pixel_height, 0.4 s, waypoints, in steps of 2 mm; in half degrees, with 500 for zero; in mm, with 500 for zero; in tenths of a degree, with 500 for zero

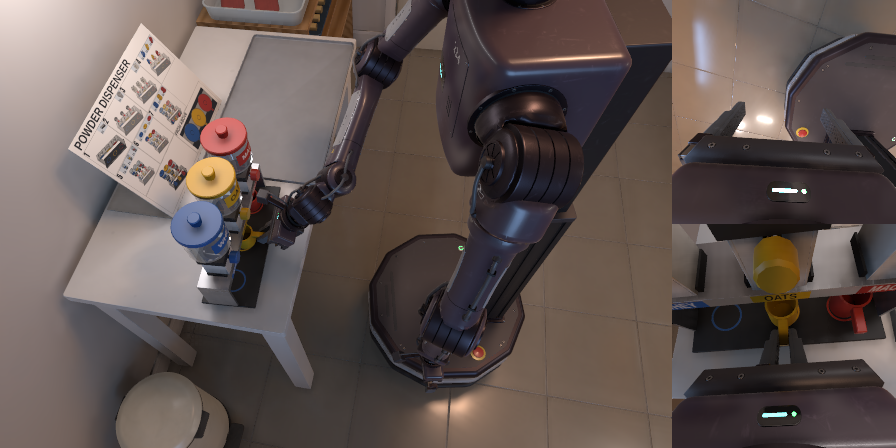R -231 1004 552, -65 76 8, 12 -1 99, 13. L 173 1335 312, 0 100 0, -1 0 100, 110. Base. Camera 1807, -5 87 50, 100 6 0

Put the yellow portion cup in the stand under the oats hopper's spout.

R259235399500500500487 L426366236500500500500 B500500500
